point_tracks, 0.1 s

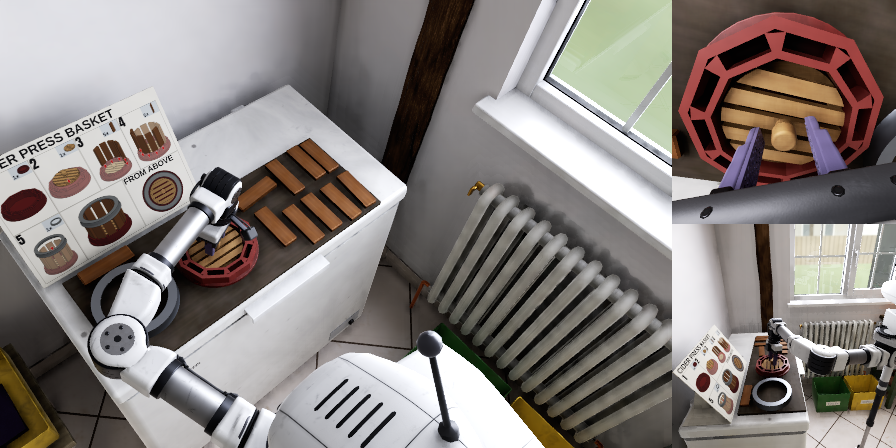R -282 41 1297, -24 52 82, -33 75 -57, 44. Base. Camera 1167, 11 -57 -82
0: (217.5, 213.5, 1.198)
1: (220.4, 230.3, 1.315)
2: (208.0, 251.3, 1.279)
base: (0.000, 0.000, 0.000)

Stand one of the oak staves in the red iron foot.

0: (218.5, 209.7, 1.185)
1: (220.4, 226.1, 1.302)
2: (209.0, 247.8, 1.267)
